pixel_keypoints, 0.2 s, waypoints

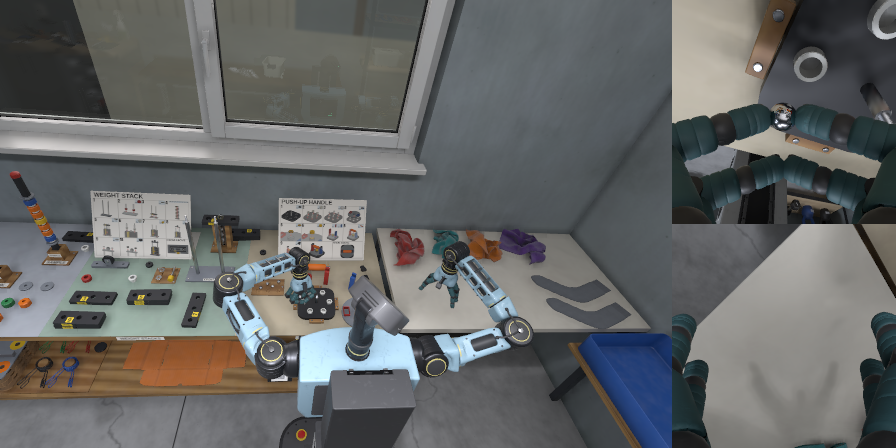R 399 270 1359, -10 77 63, -80 -44 41, 112, tips 19 -66 131, 19 66 131, -19 66 131, -19 -66 131. L -139 323 1444, 1 88 47, 88 -23 42, 11, tips 19 13 109, 19 -14 109, -19 -6 108, -19 6 108. Base. Camera 1236, 10 -77 -64

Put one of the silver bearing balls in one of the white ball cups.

R610570500t500500500i500500500m500500500r500500500 L474591487477626483472628488t500496497i500506496m500505497r500496497 B500500500
